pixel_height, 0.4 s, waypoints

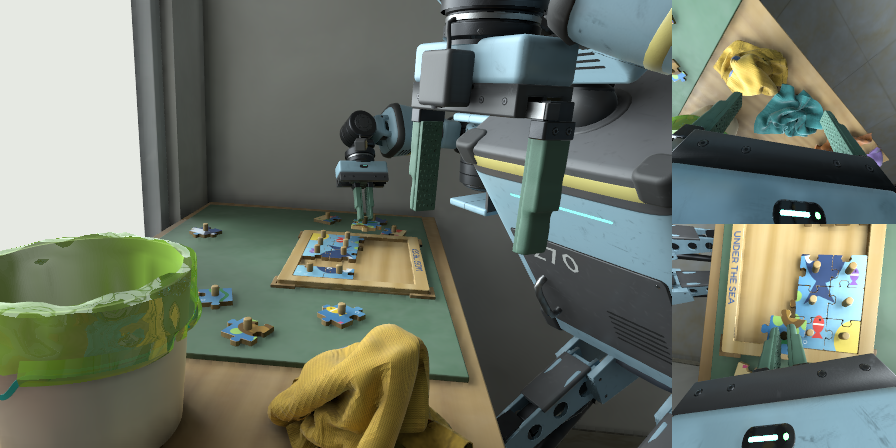R 76 271 1077, 10 85 -52, -98 0 -20, 10. L 104 87 365, 0 100 0, 43 0 -90, 110. Base. Camera 348, 1 26 96, 100 -4 0

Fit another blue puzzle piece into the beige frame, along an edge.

R372222062500491500490 L469212261 B500500500
